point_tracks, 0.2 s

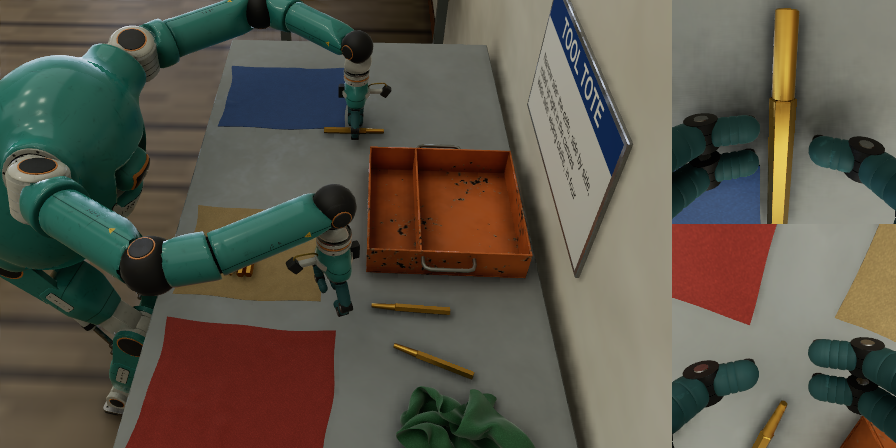R -4 137 1216, -1 70 71, -36 -67 65, 28, tips 0 -23 130, 12 22 131, -12 22 131. L 48 -234 1652, 0 70 71, -4 71 -70, 28, tips 0 23 130, 12 -22 131, -12 -22 131. Base. Camera 1022, 0 -70 -71
0: (332.8, 253.6, 1.131)
1: (337.4, 307.0, 1.200)
2: (328.0, 287.7, 1.232)
3: (0.000, -0.023, 0.130)
4: (0.012, 0.022, 0.131)
5: (-0.012, 0.022, 0.131)
10: (355.2, 88.9, 1.567)
11: (354.0, 135.5, 1.635)
12: (354.4, 123.7, 1.669)
13: (0.000, 0.023, 0.130)
14: (0.012, -0.022, 0.131)
15: (-0.012, -0.022, 0.131)
base: (0.000, 0.000, 0.000)

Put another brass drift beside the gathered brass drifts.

0: (332.8, 253.6, 1.131)
1: (337.3, 307.0, 1.200)
2: (328.0, 287.7, 1.232)
5: (-0.012, 0.022, 0.130)
10: (355.1, 91.7, 1.573)
11: (353.9, 138.0, 1.641)
12: (354.3, 126.3, 1.675)
13: (0.000, 0.024, 0.130)
15: (-0.012, -0.023, 0.131)
